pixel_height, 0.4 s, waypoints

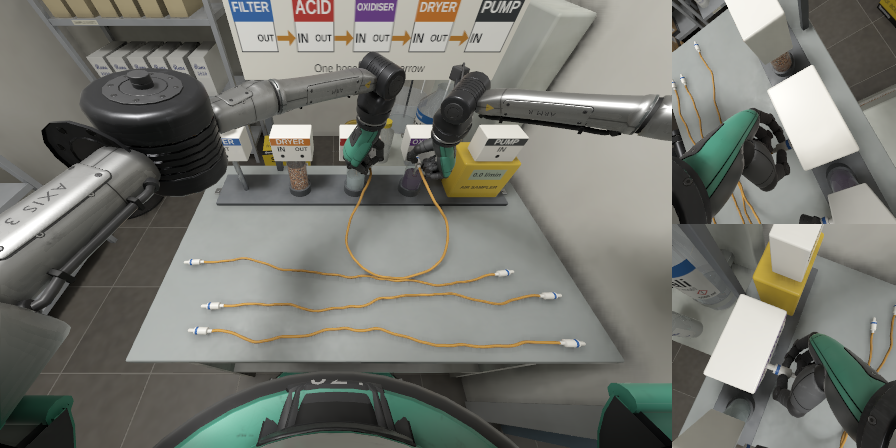R 198 386 470, -52 78 36, 83 56 -2, 2, tips 19 34 106, 19 58 108, 7 45 63, -10 44 56, -22 42 51. L 90 382 468, 54 83 16, 83 -55 8, 0, tips 13 -38 106, 20 -61 107, 6 -45 62, -10 -43 56, -22 -42 51. Base. Head 0 49. Camera 535, 0 80 60, 100 0 0

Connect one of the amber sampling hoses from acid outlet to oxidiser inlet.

R412163148500500500498t503520488i504480485m500499500r500500500l500500501 L371161154500500500500t505481489i503521485m500501501r499500501l500500500 B500500500
